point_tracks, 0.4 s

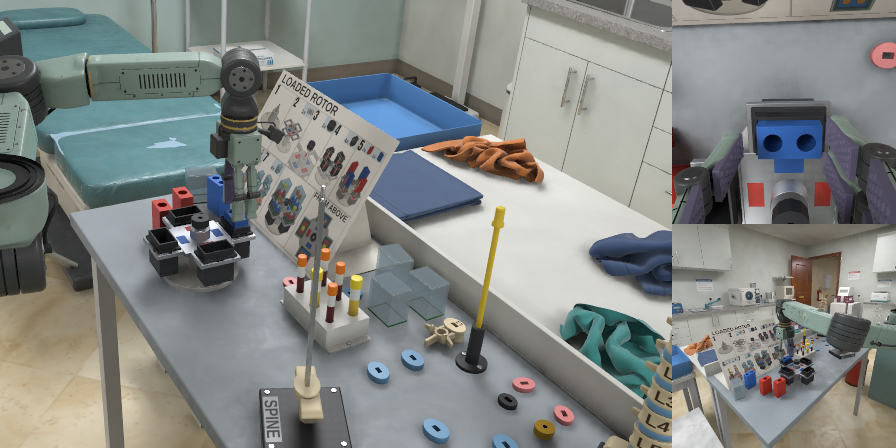R -182 -39 1423, -9 87 48, 50 46 -74, 58. Base. Camera 788, 8 -87 -48
0: (237.3, 140.9, 1.366)
1: (226.8, 192.6, 1.452)
2: (244.1, 211.2, 1.394)
base: (0.000, 0.000, 0.000)

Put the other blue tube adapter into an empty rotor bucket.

0: (234.4, 124.6, 1.387)
1: (230.5, 177.0, 1.473)
2: (234.7, 193.6, 1.415)
